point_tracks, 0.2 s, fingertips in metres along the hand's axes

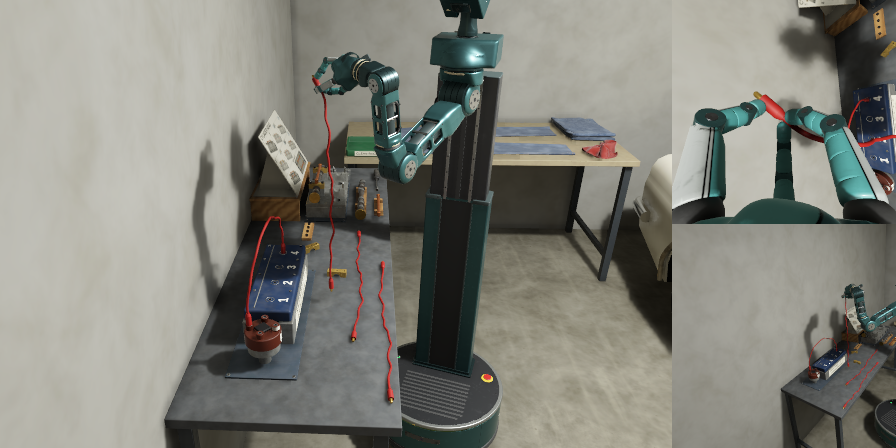R -44 -395 1623, -67 18 73, 17 98 -8, 19, tips 0 -33 153, 9 5 150, -9 5 150. Base. Camera 1069, -1 -90 -44
0: (348.3, 70.5, 1.536)
1: (318.7, 79.4, 1.624)
2: (321.1, 92.5, 1.621)
3 thumb: (0.000, -0.033, 0.153)
4 index: (0.009, 0.005, 0.150)
5 middle: (-0.009, 0.005, 0.150)
base: (0.000, 0.000, 0.000)

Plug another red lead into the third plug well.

0: (348.4, 70.4, 1.535)
1: (318.8, 79.5, 1.624)
2: (321.1, 92.3, 1.621)
3 thumb: (0.000, -0.032, 0.154)
4 index: (-0.008, -0.005, 0.138)
5 middle: (0.008, -0.005, 0.138)
